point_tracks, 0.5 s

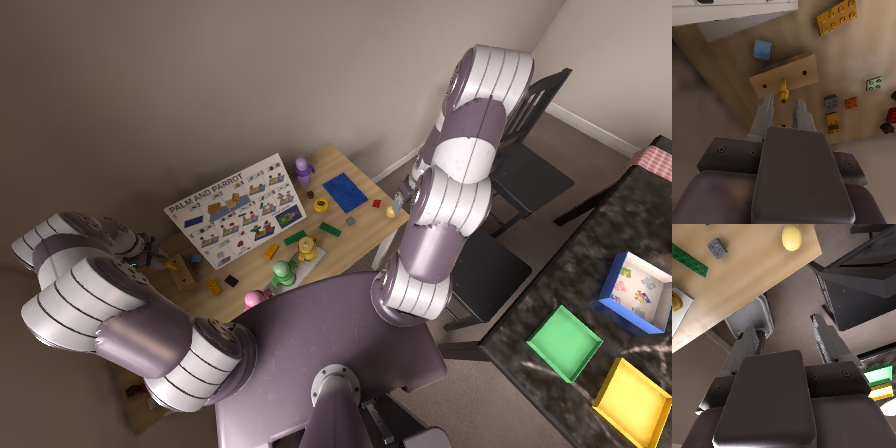R 241 -61 809, 0 46 89, 95 -28 15, 80. L -588 125 816, 1 47 88, 16 87 -46, 30. Base. Camera 937, 0 -46 -89
0: (418.4, 182.6, 0.703)
1: (393.6, 208.7, 0.802)
2: (420.9, 200.5, 0.817)
10: (133.0, 246.6, 0.710)
11: (158.2, 267.4, 0.804)
12: (160.9, 253.3, 0.828)
base: (0.000, 0.000, 0.000)

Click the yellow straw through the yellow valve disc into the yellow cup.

0: (418.3, 182.6, 0.703)
1: (393.5, 208.7, 0.802)
2: (420.8, 200.5, 0.817)
10: (140.2, 249.8, 0.736)
11: (163.9, 269.6, 0.830)
12: (166.3, 255.8, 0.853)
